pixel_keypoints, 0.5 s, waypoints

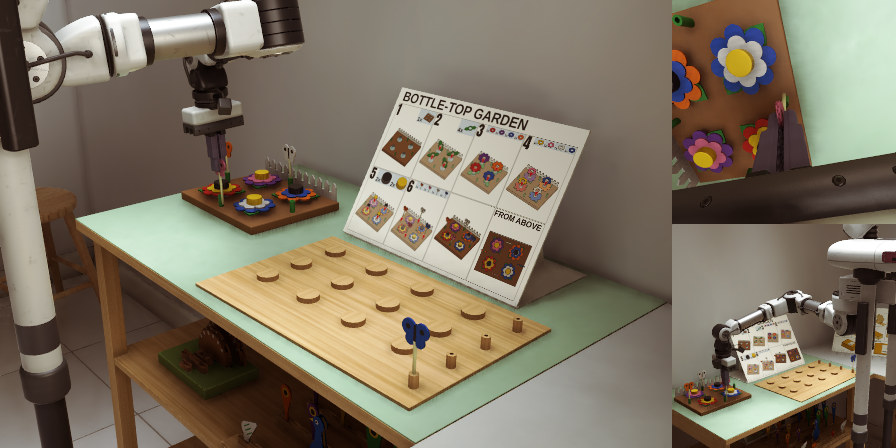R -235 -119 1640, 6 93 35, -77 27 -58, 3. Base. Camera 601, 0 -93 -37

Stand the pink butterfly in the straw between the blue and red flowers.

R376325500386411500379415502 B500500500
